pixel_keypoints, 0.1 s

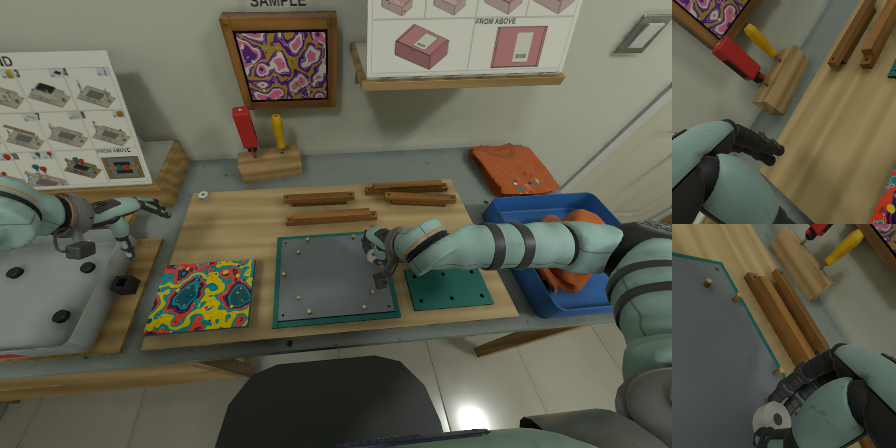R 84 71 566, 0 58 81, -44 -73 52, 20, tips 13 23 104, 18 55 105, 3 57 105. L -372 18 491, -1 58 81, -27 78 -56, 81, tips 13 10 103, 18 -89 104, 3 -90 105. Base. Camera 580, 1 -58 -81

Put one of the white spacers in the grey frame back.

R518516478518566488513552476t501510498i500494499m500497499 L267450500 B500500500
